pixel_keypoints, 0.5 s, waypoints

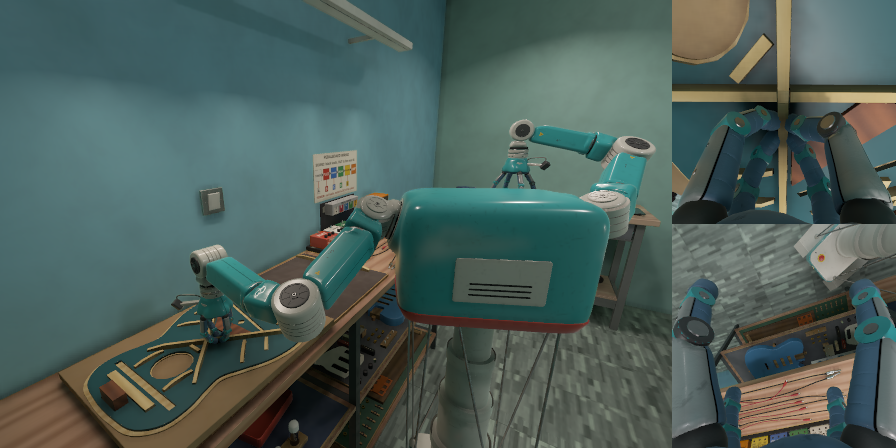R 615 -103 1077, 1 96 28, -99 -3 14, 126, tips 0 -73 123, 72 0 123, 0 72 123, -72 0 123. L -306 295 809, 1 96 27, -84 -14 53, 8, tips 0 9 121, 12 0 122, 0 -12 122, -10 0 122. Base. Camera 556, -2 -96 -28

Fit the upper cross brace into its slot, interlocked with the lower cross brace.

R678402500695455501651454501 L378607502381665499385670504t500474479i463500466m500537466r537498464 B500500500
